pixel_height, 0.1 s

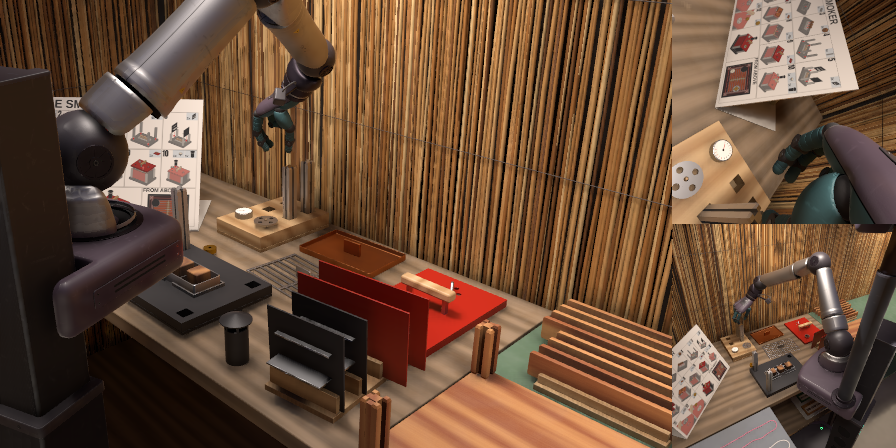R -115 446 1488, 13 96 24, -88 0 47, 34, tips 15 22 124, 24 71 125, 6 71 125, -10 40 66, -21 39 60. Base. Camera 654, 1 39 92, 100 -2 0

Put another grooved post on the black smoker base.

R298142203501523499500t500500500i500500500m500500500r500500500l499500499 B500500500
